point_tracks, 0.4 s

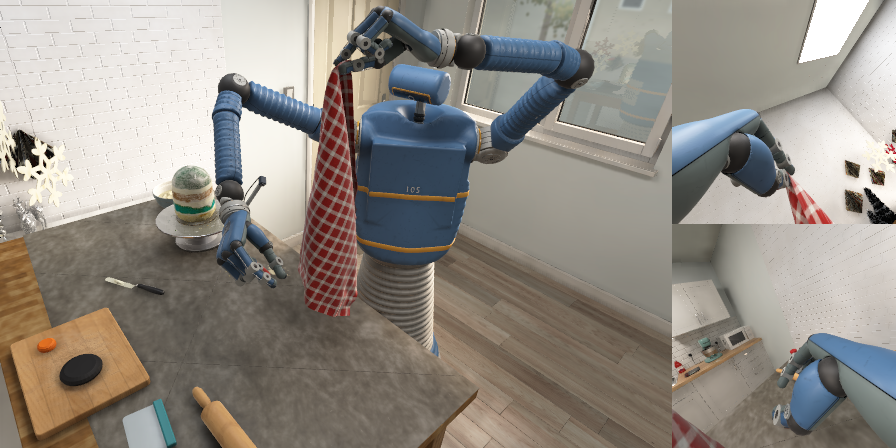R -170 142 1139, 68 73 -2, -38 33 -86, 19, tips 26 44 198, 37 106 200, 3 70 119, -18 65 107. L 20 -388 1017, -84 54 8, 49 69 54, 0, tips 21 -64 198, 38 -78 199, 11 -72 102, -19 -69 90. Camera 960, 5 -86 -50
0: (241.7, 243.0, 1.142)
1: (275.5, 272.7, 1.156)
2: (268.2, 278.9, 1.123)
3: (0.026, 0.044, 0.198)
4: (0.037, 0.106, 0.200)
5: (0.003, 0.070, 0.119)
6: (-0.018, 0.065, 0.107)
10: (385.8, 32.4, 1.007)
11: (345.3, 64.7, 1.022)
12: (341.3, 57.3, 1.011)
13: (0.021, -0.064, 0.198)
14: (0.038, -0.078, 0.199)
15: (0.011, -0.072, 0.102)
16: (-0.019, -0.069, 0.090)

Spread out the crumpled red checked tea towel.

0: (239.9, 259.2, 1.119)
1: (278.4, 280.7, 1.159)
2: (275.1, 288.9, 1.125)
3: (0.026, 0.043, 0.198)
4: (0.036, 0.106, 0.200)
6: (-0.018, 0.065, 0.106)
10: (383.6, 31.2, 1.013)
11: (342.4, 61.8, 1.053)
12: (338.3, 54.4, 1.045)
13: (0.029, -0.089, 0.189)
14: (0.035, -0.058, 0.190)
15: (0.011, -0.072, 0.101)
16: (-0.018, -0.068, 0.090)
